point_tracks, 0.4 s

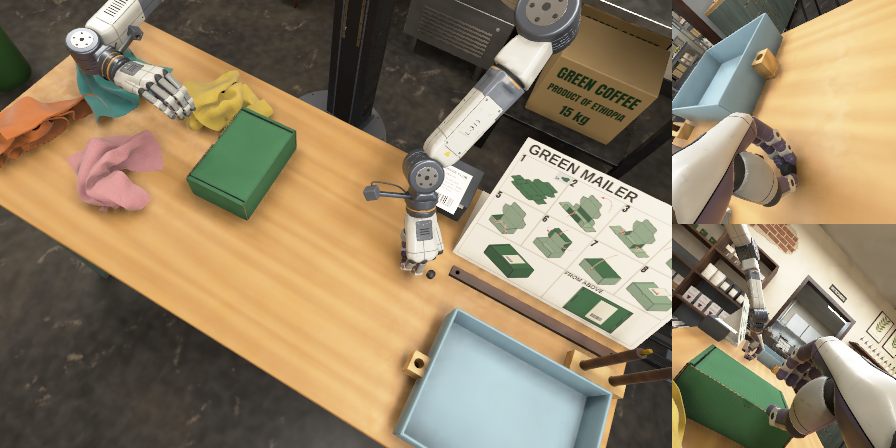R -330 -248 920, 57 65 50, 67 -1 -74, 32, tips 15 23 124, 21 70 126, 4 70 125, -12 71 122, -27 73 110. L 155 78 940, -7 43 90, -18 -89 41, 10, tips 14 -32 124, 24 -56 125, 6 -59 125, -10 -43 56, -22 -41 51. Base. Camera 884, 7 -43 -90
0: (137.8, 61.8, 0.859)
1: (177.6, 110.9, 0.939)
2: (187.3, 105.9, 0.901)
3: (0.015, 0.023, 0.124)
4: (0.021, 0.070, 0.126)
5: (0.004, 0.070, 0.125)
6: (-0.012, 0.071, 0.122)
7: (-0.027, 0.073, 0.110)
10: (418.7, 236.5, 0.832)
11: (403.4, 251.9, 0.946)
12: (406.8, 264.6, 0.934)
13: (0.014, -0.032, 0.124)
14: (0.024, -0.056, 0.125)
15: (0.006, -0.059, 0.125)
16: (-0.010, -0.043, 0.056)
17: (-0.022, -0.041, 0.051)
base: (0.000, 0.000, 0.000)

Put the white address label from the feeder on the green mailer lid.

0: (137.9, 61.9, 0.859)
1: (177.8, 111.1, 0.939)
2: (187.5, 105.9, 0.901)
5: (0.004, 0.070, 0.126)
10: (418.9, 236.9, 0.833)
11: (402.7, 248.9, 0.951)
12: (407.9, 268.3, 0.932)
13: (0.015, -0.024, 0.124)
14: (0.024, -0.068, 0.125)
15: (0.006, -0.069, 0.125)
16: (-0.010, -0.041, 0.060)
17: (-0.022, -0.041, 0.054)
